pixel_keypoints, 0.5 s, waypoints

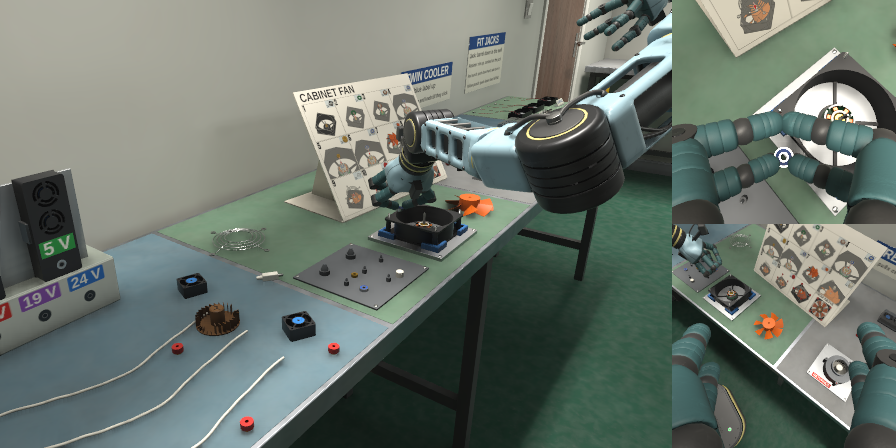R 557 -404 1141, -80 54 27, -2 -47 88, 112, tips 19 -66 131, 19 66 131, -19 66 131, -19 -66 131. L 117 -44 1049, -14 47 87, 98 -7 20, 0, tips 19 5 109, 19 -8 109, -19 -11 109, -19 11 109. Base. Camera 462, 0 -92 -39

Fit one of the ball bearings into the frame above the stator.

R815159500776222500747207500 L598417560592464554580464557t500499499i500502499m500503498r500497499 B500500500
